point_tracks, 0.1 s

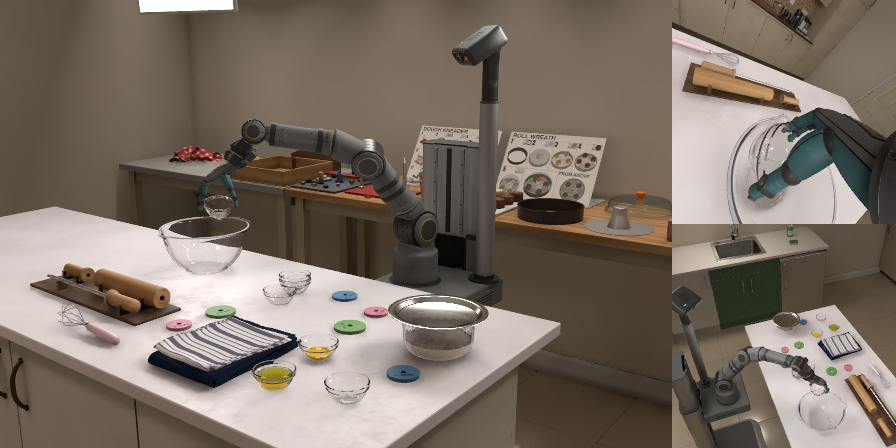R -313 -50 1991, 4 99 10, -99 5 -12, 77, tips 16 -10 103, 20 83 106, 3 77 106. Base. Camera 614, -2 -97 -24
0: (213.7, 158.5, 1.979)
1: (234.8, 203.2, 1.997)
2: (197.6, 205.0, 1.985)
3: (0.016, -0.010, 0.103)
4: (0.020, 0.083, 0.106)
5: (0.003, 0.077, 0.106)
base: (0.000, 0.000, 0.000)

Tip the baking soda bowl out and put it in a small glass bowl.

0: (208.4, 161.5, 2.022)
1: (223.7, 205.9, 2.012)
2: (192.8, 206.3, 2.013)
3: (0.015, 0.006, 0.106)
4: (0.020, 0.077, 0.107)
5: (0.003, 0.072, 0.106)
